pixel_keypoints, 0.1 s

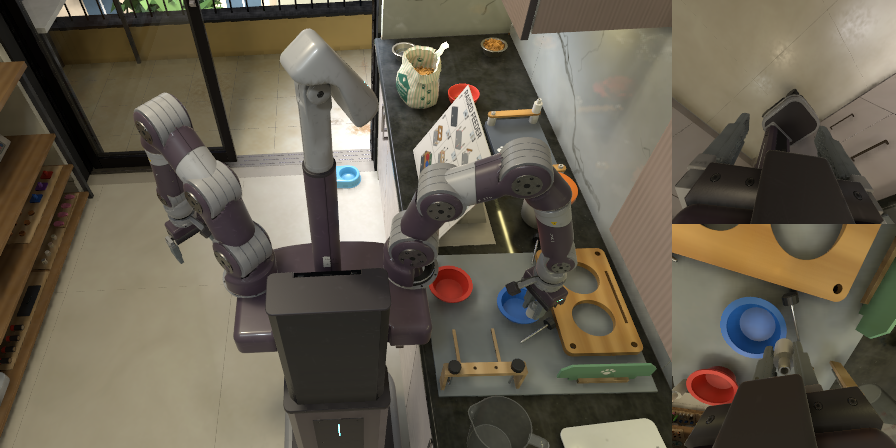R 485 207 1300, 4 64 77, 45 68 -59, 26. L -384 63 1450, 3 63 77, 75 -53 40, 94. Base. Camera 1260, -4 -64 -77

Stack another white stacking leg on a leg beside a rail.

R708583501692619495698628507 L349490502377515501342549501 B533500500
